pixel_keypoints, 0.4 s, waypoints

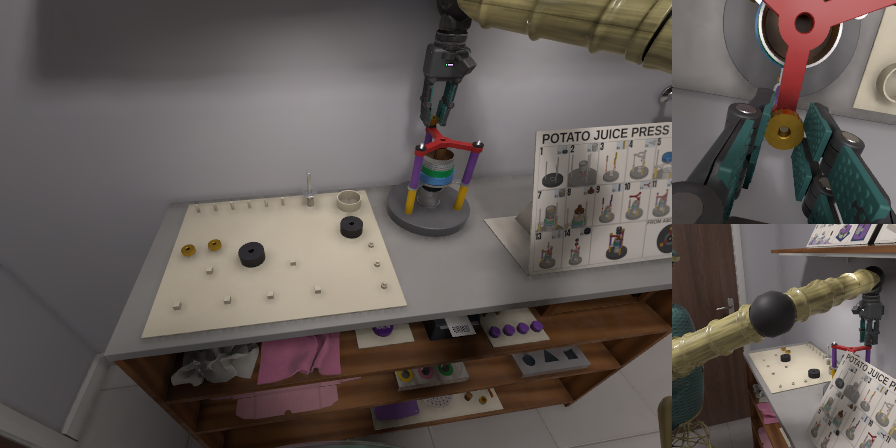R 236 -263 740, -1 76 65, -100 1 -3, 26. Base. Head -3 41. Camera 526, 0 -75 -66

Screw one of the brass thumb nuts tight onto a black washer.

R607255501602339486590333515 B500500500
